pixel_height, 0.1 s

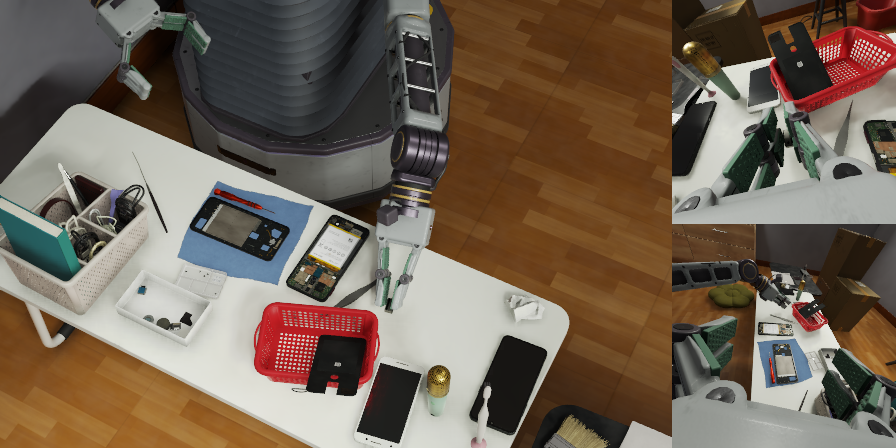R -294 1295 1216, 65 47 -60, -70 6 -72, 112. L 34 1499 918, -22 59 -78, -96 0 27, 12. Camera 1558, -3 82 58, 100 3 0

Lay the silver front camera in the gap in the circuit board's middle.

R176069263500500500500 L359285059500510501496
